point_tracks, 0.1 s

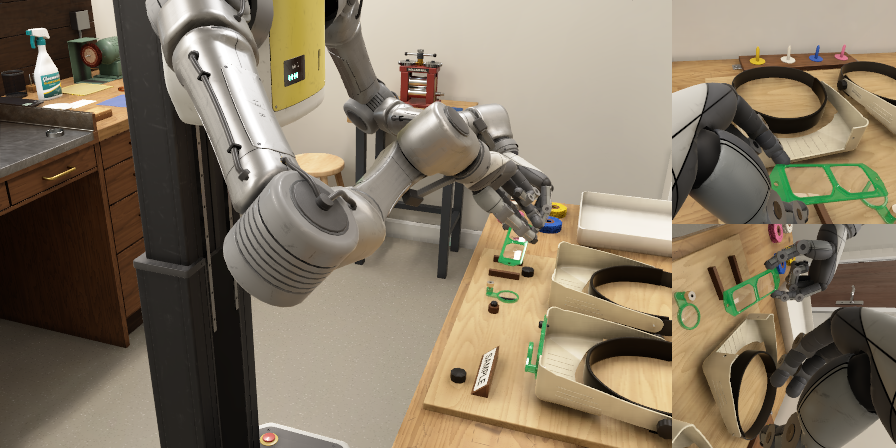R 293 8 1012, 66 75 6, 31 -34 89, 34, tips 15 26 134, 26 76 135, 7 76 135, -11 44 71. L 348 1 1249, -25 94 -23, -92 -16 36, 20, tips 14 -26 134, 16 -75 135, 7 -48 68, -12 -47 60. Base. Camera 1466, 0 -91 -40
0: (476.4, 169.1, 1.005)
1: (527.0, 234.7, 0.988)
2: (528.8, 222.4, 1.036)
3: (0.015, 0.026, 0.134)
4: (0.026, 0.076, 0.135)
5: (0.007, 0.076, 0.135)
6: (-0.011, 0.044, 0.071)
10: (532.1, 164.7, 1.277)
11: (509.7, 221.9, 1.256)
12: (531.5, 225.3, 1.242)
13: (0.014, -0.026, 0.134)
14: (0.016, -0.075, 0.135)
15: (0.007, -0.048, 0.068)
16: (-0.012, -0.047, 0.060)
base: (0.000, 0.000, 0.000)

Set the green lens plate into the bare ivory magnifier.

0: (476.5, 169.9, 1.017)
1: (528.1, 233.7, 0.994)
2: (529.7, 223.2, 1.043)
3: (0.014, 0.026, 0.134)
5: (0.006, 0.076, 0.135)
10: (550.0, 152.5, 1.213)
11: (528.5, 214.9, 1.208)
12: (542.3, 217.5, 1.198)
13: (0.015, -0.048, 0.128)
14: (0.020, -0.055, 0.129)
